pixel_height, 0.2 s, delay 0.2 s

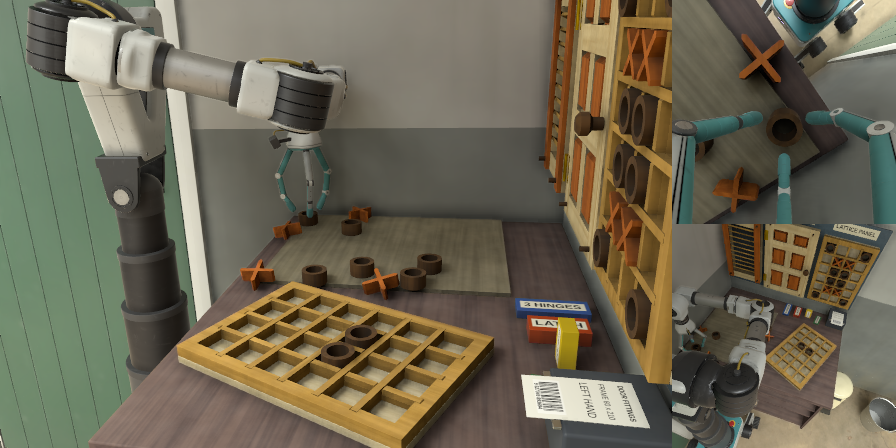R -85 411 1336, 0 100 -1, -20 1 98, 58, tips 0 -35 200, 31 18 199, -31 18 200. Base. Camera 458, -1 32 95, 100 4 0

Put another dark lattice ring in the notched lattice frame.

R307212036500500500501i500500500m500500500 B500500500
